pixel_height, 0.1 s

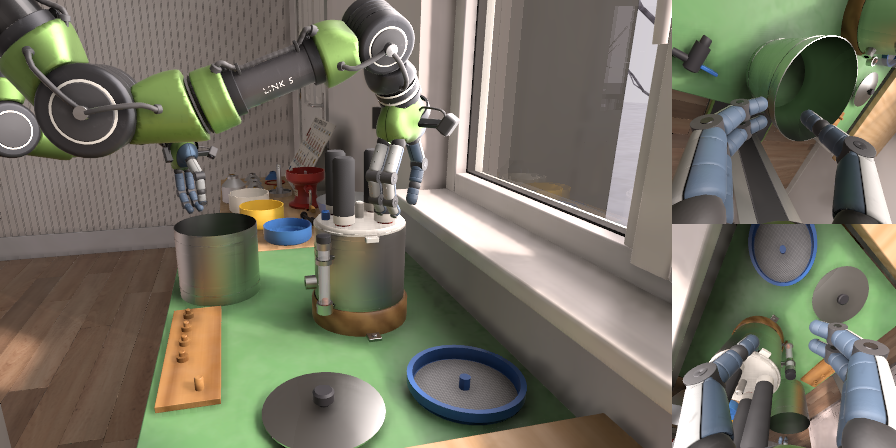R 93 181 704, 0 100 0, -59 0 -81, 55, tips 0 -37 146, 12 36 147, -12 35 147. L -310 272 1059, 30 87 -39, 53 -49 -69, 36, tips 0 27 146, 12 -26 147, -12 -26 147. Base. Camera 452, 0 29 96, 100 1 0

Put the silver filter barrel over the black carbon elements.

R391207263500503500501t500500500i500500500m500500500 L196201179500500501499i500500500m500500500 B500500500
